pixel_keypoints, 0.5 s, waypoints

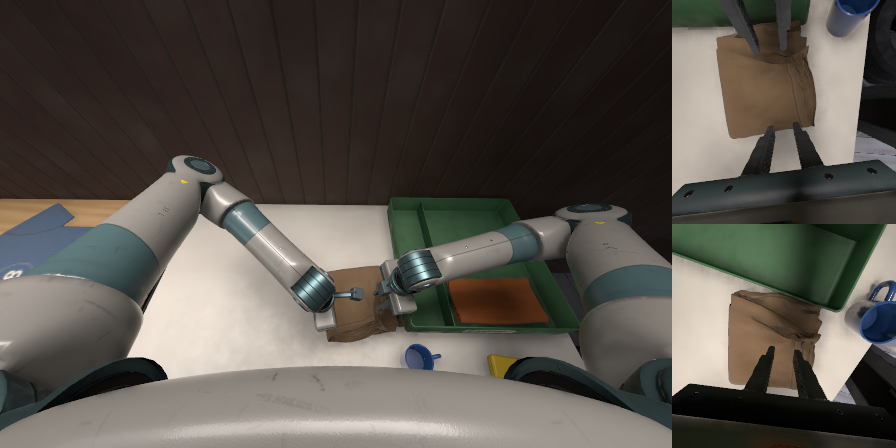R 133 232 683, -15 53 84, 16 85 -51, 34. L -16 256 667, 11 49 86, 17 85 -51, 34. Base. Head 0 54. Camera 815, 0 -58 -82

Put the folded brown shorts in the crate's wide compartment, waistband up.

R556589510540595508545621508 L486609511494636508491609509 B500500500
